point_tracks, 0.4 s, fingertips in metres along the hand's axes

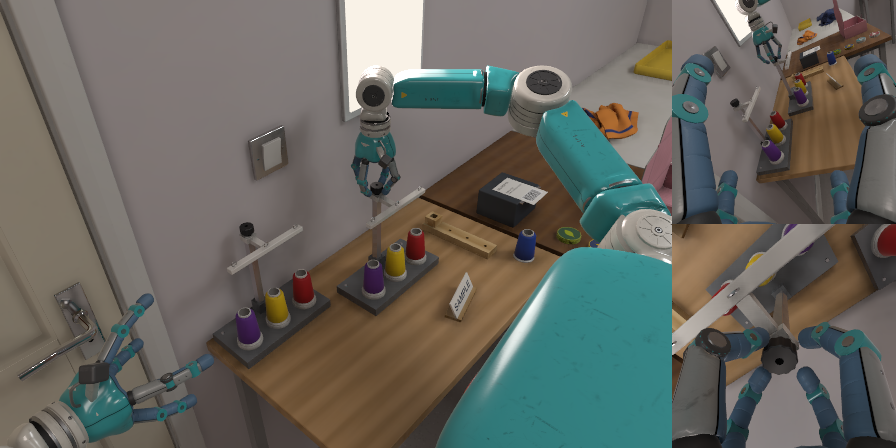R 82 -80 1119, 4 81 59, -81 -32 49, 36, tips 0 -25 123, 24 0 123, 0 25 123, -25 0 123. L -207 159 655, 57 -41 71, 77 -1 -63, 126, tips 0 73 123, 73 0 123, 0 -73 123, -73 0 123. Base. Camera 821, -5 -81 -58
0: (374.2, 133.0, 1.048)
1: (385.4, 188.8, 1.105)
2: (362.8, 181.1, 1.133)
3 thumb: (0.000, -0.025, 0.123)
4 index: (0.024, 0.000, 0.123)
5 middle: (0.000, 0.025, 0.123)
6 ring: (-0.025, 0.000, 0.123)
10: (76.6, 417.9, 0.570)
11: (203.0, 361.7, 0.609)
12: (134.4, 344.9, 0.701)
13 thumb: (0.000, 0.073, 0.123)
14 index: (0.073, 0.000, 0.123)
15 middle: (0.000, -0.073, 0.123)
16 ring: (-0.073, 0.000, 0.123)
base: (0.000, 0.000, 0.000)

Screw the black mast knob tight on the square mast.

0: (374.1, 134.0, 1.049)
1: (385.2, 189.7, 1.106)
2: (362.7, 182.0, 1.133)
3 thumb: (0.000, -0.024, 0.123)
4 index: (0.025, 0.000, 0.123)
10: (76.6, 417.9, 0.570)
11: (203.0, 361.7, 0.609)
12: (134.4, 344.8, 0.701)
